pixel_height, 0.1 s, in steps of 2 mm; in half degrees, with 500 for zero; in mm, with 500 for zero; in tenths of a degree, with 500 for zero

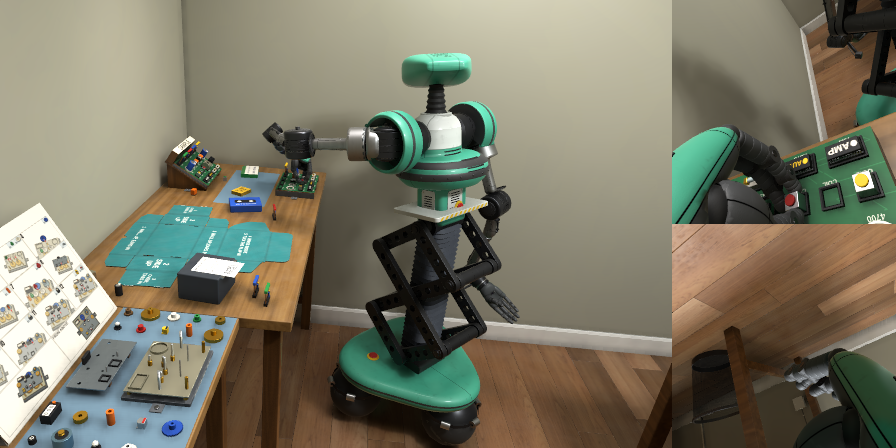R 742 1095 1723, 39 1 -92, 61 75 26, 96, tips 15 -12 123, 21 106 124, 4 106 125, -13 107 122, -28 104 102. L -84 702 1985, 8 100 1, -97 8 -22, 5, tips 16 -35 124, 24 -59 125, 7 -53 125, -10 -43 55, -22 -42 51. Base. Camera 1546, 3 41 91, 100 -7 0

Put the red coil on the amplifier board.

Rt500500500i500500500m500500500r500500500l500500500 L301179422500500500501t500501500i500499500m500499500r500500500l501501501 B500500500
